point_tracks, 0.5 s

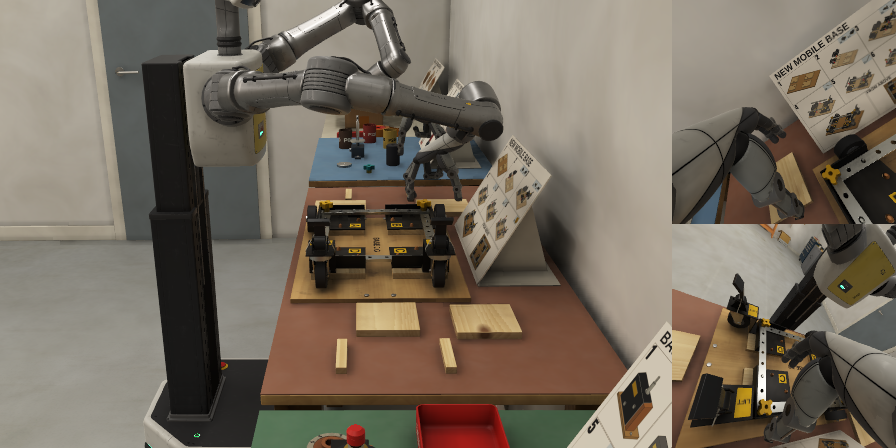R 222 -66 1632, 10 94 32, -86 -8 51, 94, tips 10 -4 133, 25 105 136, 7 106 135, -11 44 71. L 240 -211 2050, 8 96 28, -100 7 7, 96, tips 10 5 134, 26 -107 135, 7 -107 136, -11 -43 71. Base. Camera 1508, -2 -95 -33
0: (429.9, 142.1, 1.594)
1: (456.8, 195.5, 1.604)
2: (410.3, 192.5, 1.661)
3: (0.010, -0.004, 0.133)
4: (0.025, 0.105, 0.136)
5: (0.007, 0.106, 0.135)
6: (-0.011, 0.044, 0.071)
10: (417.2, 106.6, 2.016)
11: (399.0, 150.4, 2.053)
12: (439.8, 147.4, 2.046)
13: (0.010, 0.005, 0.134)
14: (0.026, -0.107, 0.135)
15: (0.007, -0.107, 0.136)
16: (-0.011, -0.043, 0.071)
base: (0.000, 0.000, 0.000)

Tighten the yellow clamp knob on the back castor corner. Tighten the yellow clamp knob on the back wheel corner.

0: (419.0, 130.9, 1.530)
1: (455.6, 182.3, 1.542)
2: (400.9, 186.6, 1.592)
3: (0.009, -0.010, 0.133)
4: (0.025, 0.113, 0.135)
5: (0.007, 0.112, 0.135)
6: (-0.011, 0.043, 0.071)
10: (406.5, 90.0, 2.067)
11: (390.8, 134.3, 2.107)
12: (433.2, 128.8, 2.079)
13: (0.008, 0.010, 0.133)
14: (0.025, -0.112, 0.136)
15: (0.007, -0.113, 0.136)
